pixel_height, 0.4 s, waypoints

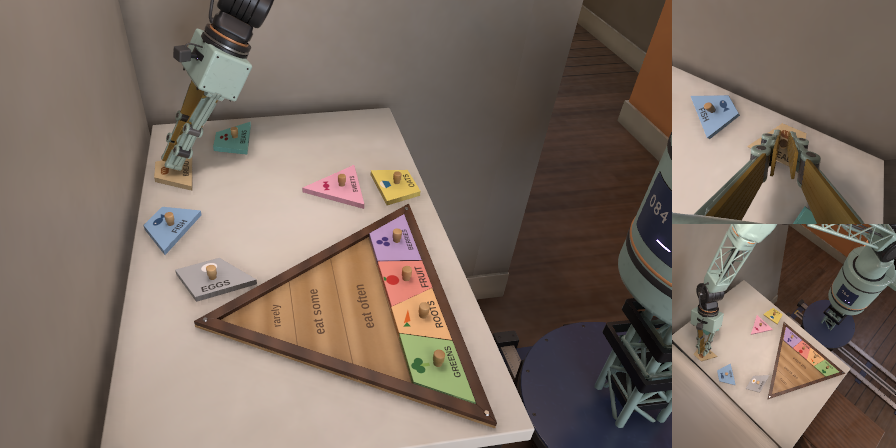R -319 653 976, -48 84 -24, -45 0 89, 15. Camera 698, 0 65 76, 100 0 0

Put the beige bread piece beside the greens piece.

R174150059500500500485
